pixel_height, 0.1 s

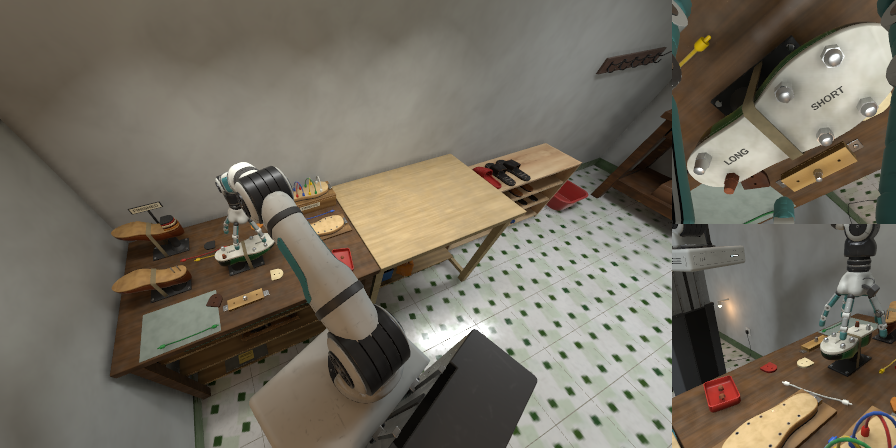R -366 804 678, 0 100 0, 36 0 -93, 158, tips 0 -90 147, 85 -28 147, 52 72 147, -52 72 147, -85 -28 147. Base. Camera 978, 0 75 66, 100 0 0

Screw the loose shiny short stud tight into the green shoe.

R247230171500499500487t500512500i492503500m495493500r505493500l508503500 B500500500
